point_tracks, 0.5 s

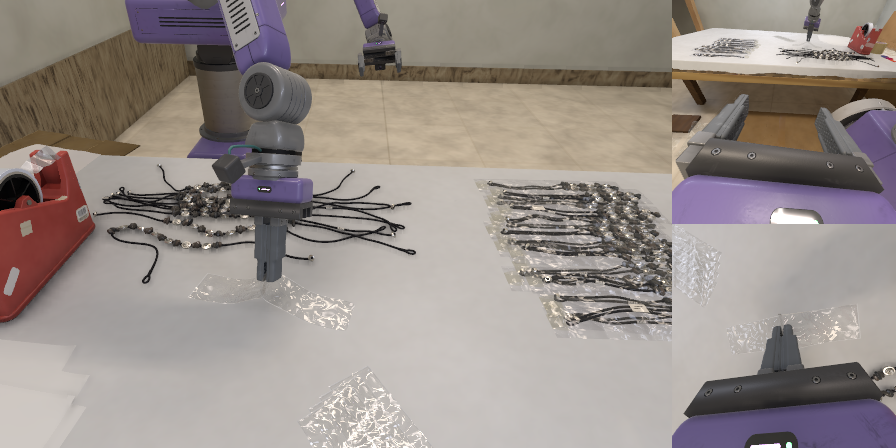R -87 61 565, -6 99 13, -96 -9 25, 2. L 125 -442 1219, -5 72 -70, -99 6 13, 94. Camera 422, 1 -82 -57
0: (272.0, 177.9, 0.550)
1: (276.5, 270.6, 0.562)
2: (260.7, 268.6, 0.568)
10: (378.3, 48.8, 1.303)
11: (359.0, 69.2, 1.227)
12: (399.3, 64.9, 1.212)

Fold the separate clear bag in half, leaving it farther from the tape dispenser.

0: (266.9, 138.5, 0.530)
1: (300.3, 230.3, 0.526)
2: (283.8, 234.6, 0.537)
10: (378.1, 48.8, 1.303)
11: (358.9, 69.2, 1.227)
12: (399.2, 64.9, 1.212)
